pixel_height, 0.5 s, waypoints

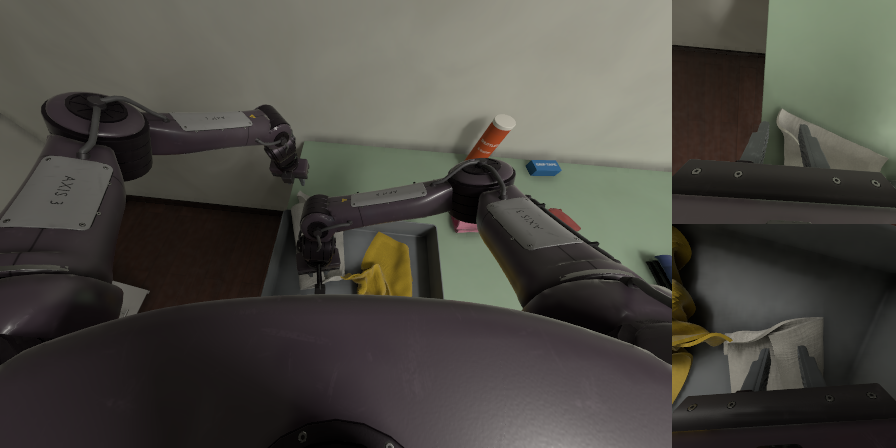R -53 665 187, -7 100 -1, -98 -7 -17, 33. L -139 627 498, 3 97 22, 99 -1 -12, 36. Base. Head 0 62. Camera 726, 0 89 47, 100 0 0

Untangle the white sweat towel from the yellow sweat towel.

R319271041499485501500 L299189047490531498500 B500500500
